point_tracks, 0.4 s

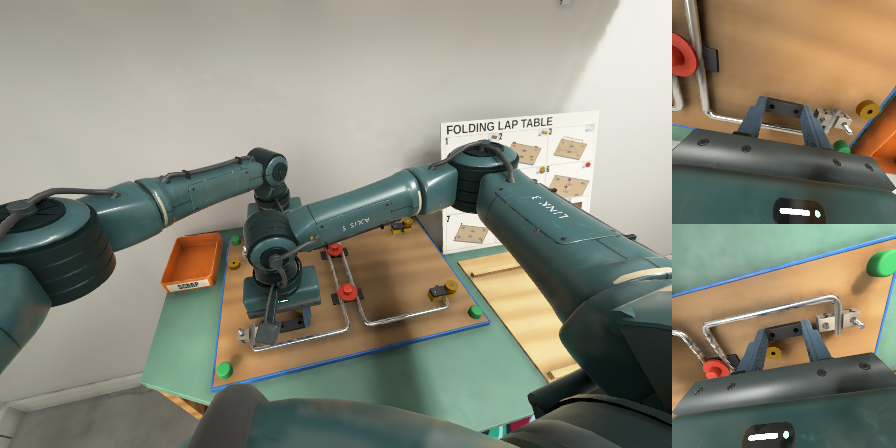R -82 178 466, 1 76 65, -97 16 -17, 47. L -126 53 610, 1 75 66, -97 15 -16, 47. Base. Head -19 41. Camera 470, 0 -75 -66
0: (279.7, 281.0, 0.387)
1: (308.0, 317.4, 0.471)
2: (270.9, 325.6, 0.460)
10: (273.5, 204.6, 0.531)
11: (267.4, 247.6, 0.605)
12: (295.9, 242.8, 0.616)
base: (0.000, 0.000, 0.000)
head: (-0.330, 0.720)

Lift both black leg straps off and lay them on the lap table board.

0: (280.2, 282.5, 0.389)
1: (312.8, 317.5, 0.474)
2: (266.4, 327.8, 0.460)
10: (273.9, 205.8, 0.533)
11: (264.0, 249.0, 0.605)
12: (299.6, 243.1, 0.619)
